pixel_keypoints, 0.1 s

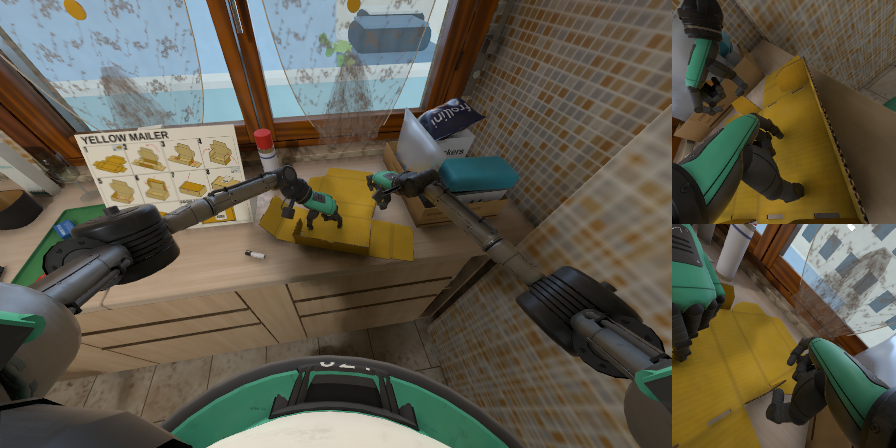R 129 -86 736, -8 47 88, -42 -82 40, 25, tips 20 20 105, 16 77 107, 6 43 74, -10 40 66, -21 39 59. L -33 8 724, 1 62 78, -100 6 -3, 52, tips 15 1 124, 14 -90 125, 6 -43 73, -10 -41 65, -21 -40 59. Base. Head 3 50. Camera 577, 0 -64 -77

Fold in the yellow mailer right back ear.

R540430528535474522528454526t500498500i500500500m500500500r500500500l500501500 L486470524479509520497507519t500497500i501500501m500500499r500500499l500500500
